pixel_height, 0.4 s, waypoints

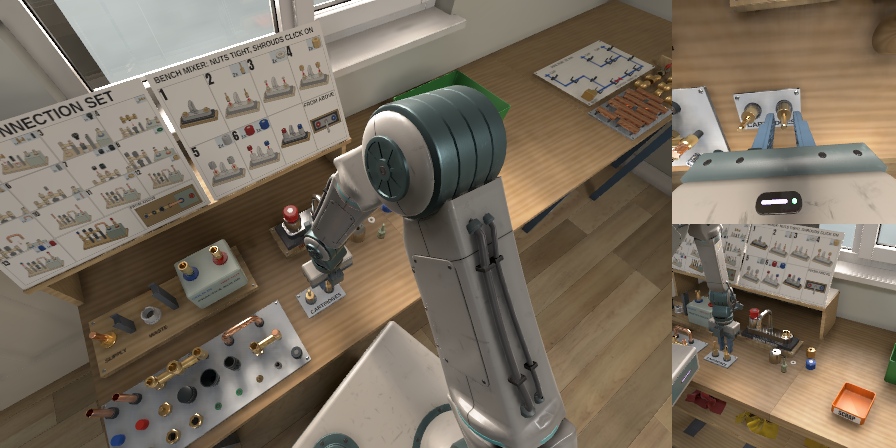R -19 743 293, -1 100 0, 84 0 55, 26. Base. Head 41 58. Camera 797, 0 85 53, 100 0 0

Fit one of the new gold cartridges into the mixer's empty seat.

R328281049500500500500 B500500500 E500500
